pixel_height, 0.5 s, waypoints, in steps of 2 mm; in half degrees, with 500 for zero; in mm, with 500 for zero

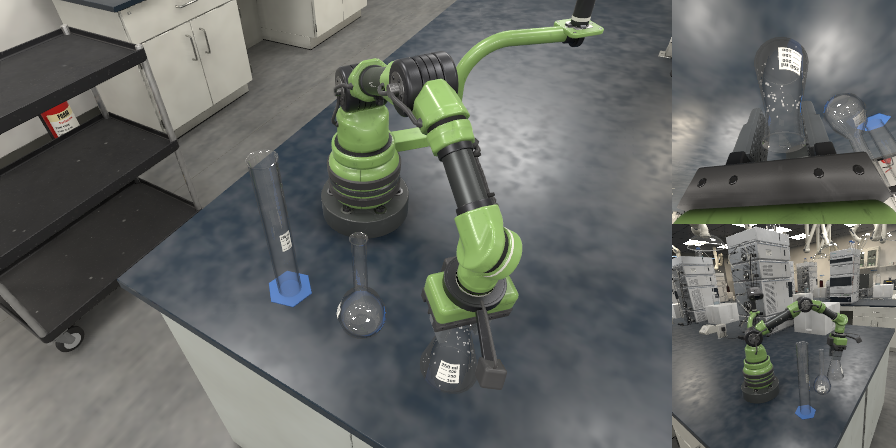R 127 527 348, -3 98 17, -98 0 -21, 39. Camera 1446, -5 69 72, 100 7 0

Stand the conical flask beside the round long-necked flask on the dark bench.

R456321460500500500552
